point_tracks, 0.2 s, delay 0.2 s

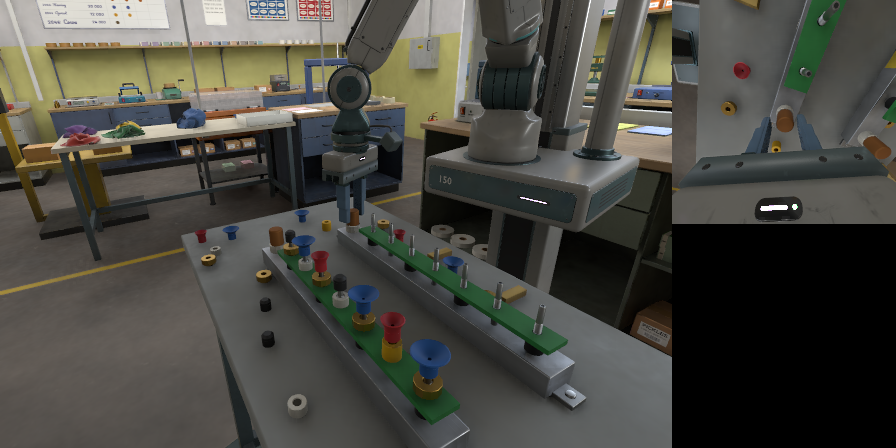R 30 -23 705, 3 92 40, -61 34 -72, 36. Base. Camera 326, -4 -92 -40
0: (349.9, 148.5, 0.657)
1: (359.2, 206.7, 0.725)
2: (342.0, 216.0, 0.685)
base: (0.000, 0.000, 0.000)

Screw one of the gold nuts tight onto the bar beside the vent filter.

0: (358.1, 132.4, 0.663)
1: (362.8, 191.0, 0.736)
2: (354.3, 200.6, 0.688)
